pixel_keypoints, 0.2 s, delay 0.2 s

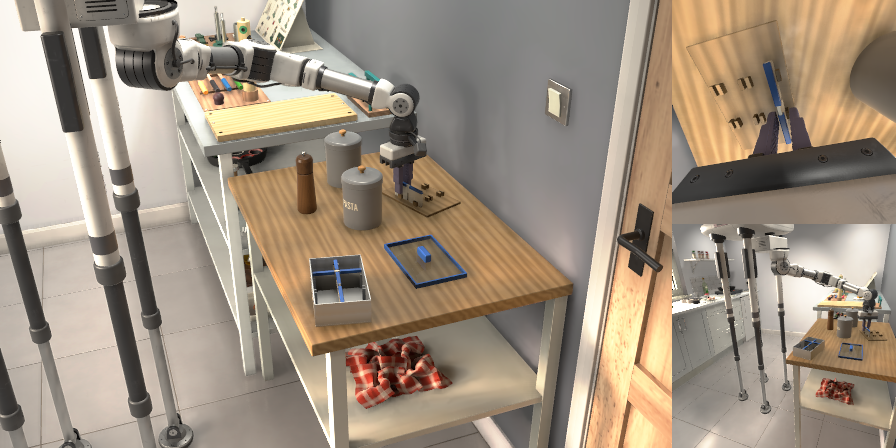R 166 -92 1874, 4 87 49, -80 32 -51, 17. Base. Camera 864, -4 -88 -48

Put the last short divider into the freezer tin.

R566372498569438496563441501 B500500500
